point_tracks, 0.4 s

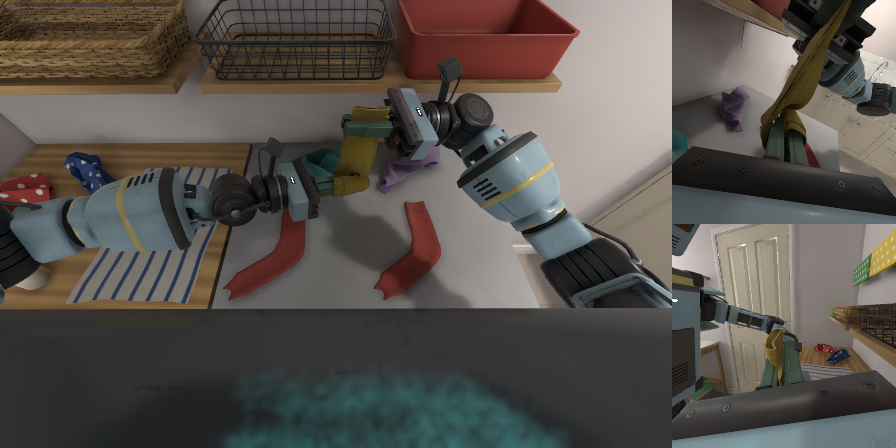R 22 -149 393, -95 13 -28, -23 -89 38, 4. L 19 -80 509, 93 -18 33, 36 72 -60, 4. Base. Head 0 56. Camera 576, 0 -56 -83
0: (418.1, 122.8, 0.427)
1: (351.9, 130.2, 0.388)
2: (347.8, 118.2, 0.397)
10: (284.2, 191.1, 0.469)
11: (347.2, 186.1, 0.502)
12: (342.6, 178.6, 0.516)
base: (0.000, 0.000, 0.000)
head: (-0.002, 0.975)

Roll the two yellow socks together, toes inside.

0: (417.6, 124.7, 0.429)
1: (351.3, 131.4, 0.391)
2: (348.0, 121.4, 0.399)
10: (284.9, 191.8, 0.469)
11: (347.7, 185.3, 0.501)
12: (343.6, 180.4, 0.516)
head: (-0.003, 0.972)
